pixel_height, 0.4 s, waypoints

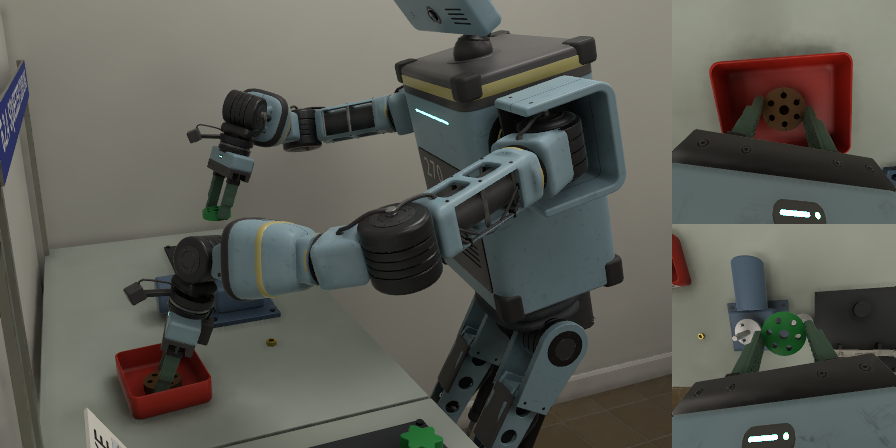R -241 391 1294, -28 94 -17, -52 0 85, 56. L -268 549 911, -36 93 -5, -16 -1 99, 55. Base. Camera 570, 0 31 95, 100 0 0

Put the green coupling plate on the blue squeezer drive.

R230220177500477500490 L163376021500500500490 B500500500
